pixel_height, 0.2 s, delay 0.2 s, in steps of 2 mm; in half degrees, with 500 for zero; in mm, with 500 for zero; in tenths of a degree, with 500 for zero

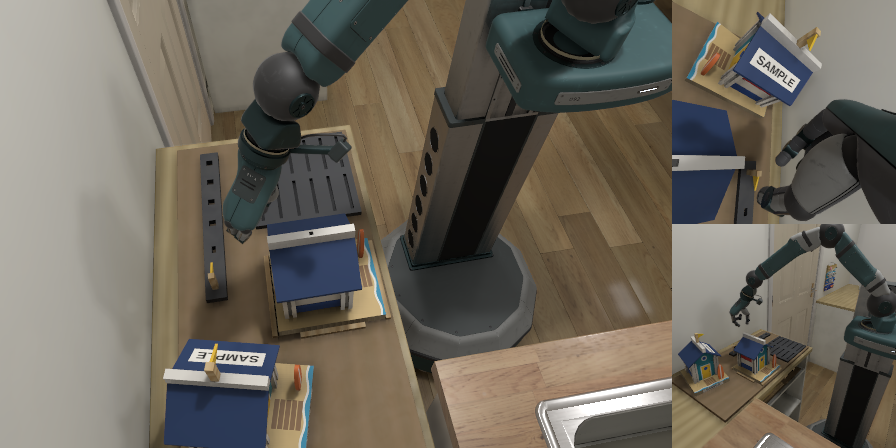R -116 633 429, -9 94 33, -50 25 -83, 15, tips 15 25 124, 15 67 125, 6 44 73. Base. Camera 1741, 0 83 56, 100 -1 0

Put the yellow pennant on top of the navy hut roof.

R233220551488533494499t500501500i500501500m500500501 B500500500
